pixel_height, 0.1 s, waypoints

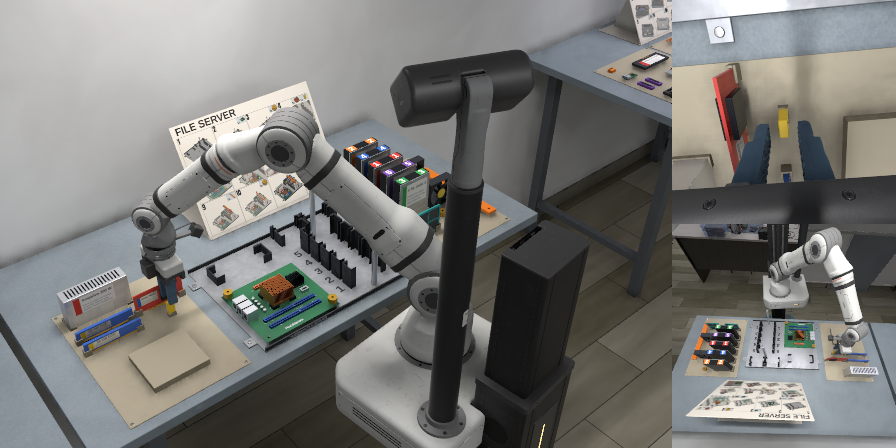R -388 1148 1298, 0 100 0, 62 0 -78, 24. Base. Camera 1208, -1 59 80, 100 1 0

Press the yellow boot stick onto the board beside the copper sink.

R168297050500500500500 B500500500
